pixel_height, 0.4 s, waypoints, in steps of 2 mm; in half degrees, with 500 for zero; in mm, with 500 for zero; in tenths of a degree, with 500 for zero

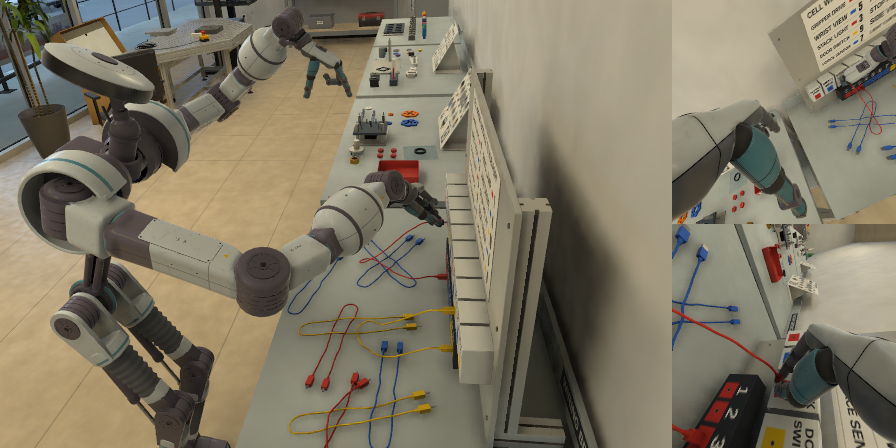R 245 793 1358, 70 71 -7, 16 -6 98, 1, tips 23 43 153, 25 72 155, 9 56 79. L -60 519 1754, 0 100 0, -99 0 14, 85, tips 21 14 152, 22 -129 153, 8 -54 93. Base. Camera 1830, -3 50 86, 100 6 0

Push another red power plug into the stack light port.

R438217518500500500499t504520493i503480492m500499500 L327092655500500500499t500500500i500500500m500500500 B500500500
